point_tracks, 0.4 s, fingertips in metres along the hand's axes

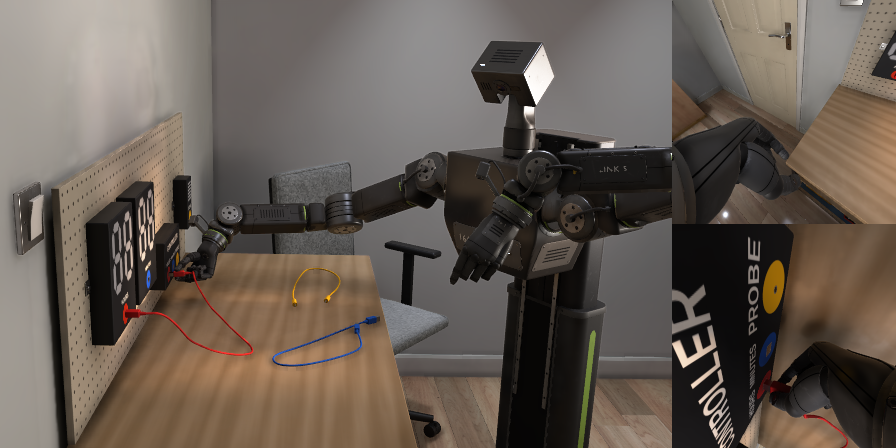R -373 117 1820, -49 21 -84, -6 96 28, 2, tips 14 29 104, 13 49 106, 6 38 54, -9 36 48, -19 34 44. L 200 79 1242, -33 69 64, 50 -44 74, 13, tips 12 -21 104, 13 -57 105, 6 -36 62, -8 -34 55, -18 -32 50. Base. Camera 654, 3 -97 -24
0: (209.7, 259.6, 1.922)
1: (177.9, 268.1, 1.817)
2: (177.9, 276.7, 1.823)
3 thumb: (0.014, 0.029, 0.104)
4 index: (0.013, 0.049, 0.106)
5 middle: (0.006, 0.038, 0.054)
6 ring: (-0.009, 0.036, 0.048)
7 little: (-0.019, 0.034, 0.044)
10: (492.6, 220.5, 1.166)
11: (462.0, 267.1, 1.254)
12: (454.3, 277.0, 1.230)
13 thumb: (0.012, -0.021, 0.104)
14 index: (0.013, -0.057, 0.105)
15 middle: (0.006, -0.036, 0.062)
16 ring: (-0.008, -0.034, 0.055)
17 little: (-0.018, -0.032, 0.050)
base: (0.000, 0.000, 0.000)

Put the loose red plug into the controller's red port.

0: (208.5, 259.8, 1.920)
1: (176.6, 268.6, 1.815)
2: (176.6, 276.6, 1.821)
3 thumb: (0.015, 0.035, 0.102)
4 index: (0.014, 0.043, 0.103)
5 middle: (0.005, 0.038, 0.053)
7 little: (-0.018, 0.034, 0.044)
10: (492.6, 220.7, 1.165)
11: (462.0, 267.2, 1.254)
12: (454.2, 277.1, 1.230)
13 thumb: (0.012, -0.022, 0.105)
14 index: (0.012, -0.057, 0.105)
16 ring: (-0.008, -0.035, 0.055)
17 little: (-0.018, -0.032, 0.049)
